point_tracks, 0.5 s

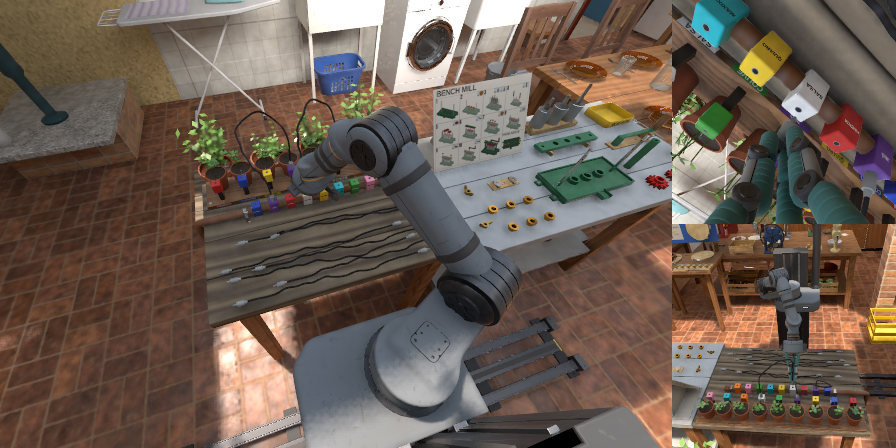R -102 -133 942, -19 -2 98, 15 99 5, 10. Base. Head -17 54. Camera 790, 0 -59 -81
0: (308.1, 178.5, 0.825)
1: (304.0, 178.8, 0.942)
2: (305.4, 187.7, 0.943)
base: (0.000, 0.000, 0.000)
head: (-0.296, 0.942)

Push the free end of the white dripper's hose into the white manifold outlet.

0: (308.0, 178.1, 0.826)
1: (304.2, 179.8, 0.943)
2: (305.1, 185.7, 0.944)
